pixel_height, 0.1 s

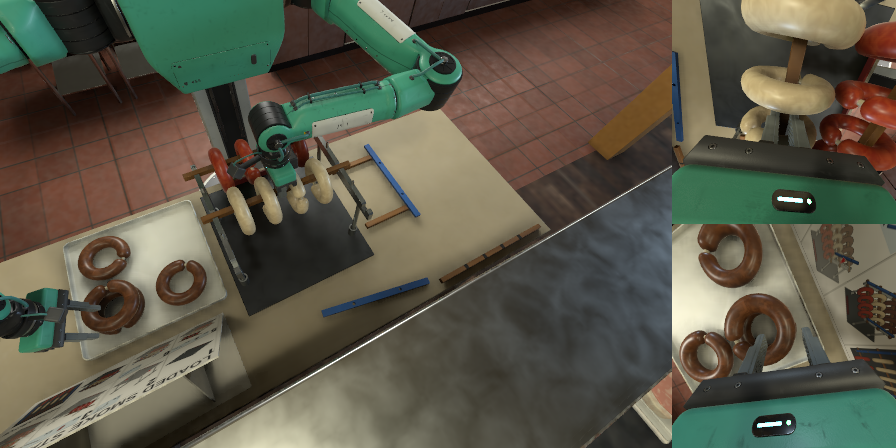R -482 770 151, 32 94 15, 22 8 -97, 50. L -88 672 454, 1 100 0, -48 0 88, 13. Base. Camera 864, 6 88 48, 100 -7 0

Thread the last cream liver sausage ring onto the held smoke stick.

R091321094 L279188192500500500513 B500500500
